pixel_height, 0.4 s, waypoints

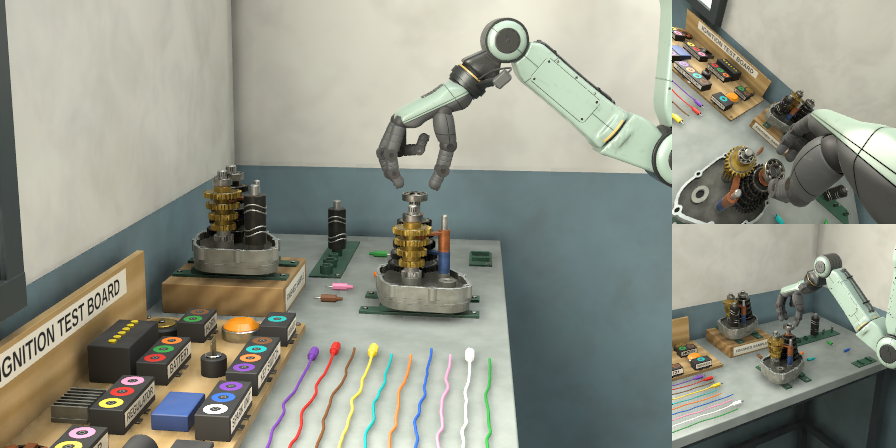R 132 248 1541, -7 100 0, -100 -7 3, 40, tips 19 27 149, 31 86 150, 8 85 150, -13 48 79. Base. Camera 457, 0 21 98, 100 0 0

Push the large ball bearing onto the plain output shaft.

R415177209500500500496t500504500i500497500m500496500r500500500 B500500500
